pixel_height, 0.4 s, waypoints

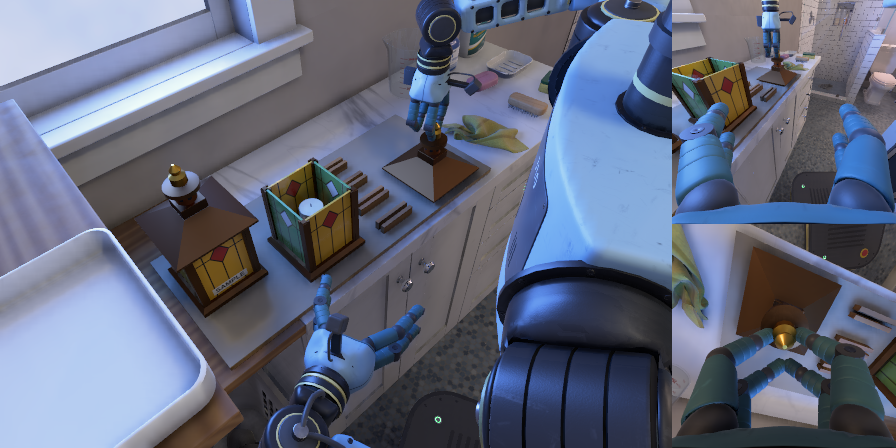R 152 575 768, 0 100 -1, -47 0 -88, 18, tips 18 -16 130, 19 18 131, -19 6 126, -19 -5 126. L 13 549 335, 39 24 89, 91 0 -40, 112, tips 19 66 131, 19 -66 131, -19 -66 131, -19 66 131. Base. Camera 700, -4 74 67, 100 6 0

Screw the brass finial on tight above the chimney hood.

R432124123500622500485t500519491i500468484m500483489r500518489 L367306151 B500500500
